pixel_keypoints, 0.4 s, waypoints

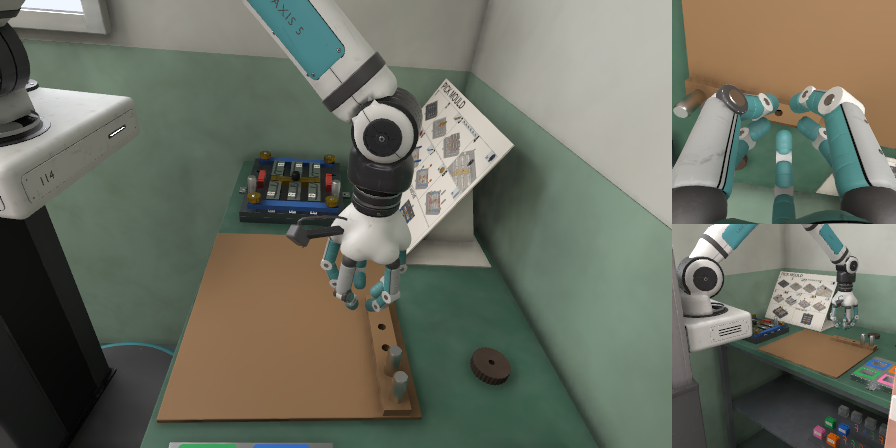R 37 99 576, -8 82 57, 58 -43 70, 29, tips 0 -22 146, 21 -7 146, 13 18 147, -14 19 147, -21 -7 146. Base. Camera 502, 8 -82 -56

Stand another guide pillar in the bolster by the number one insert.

R577566384550689391569651403t500500500i500500499m500500499r500500499l500500500 B500500500
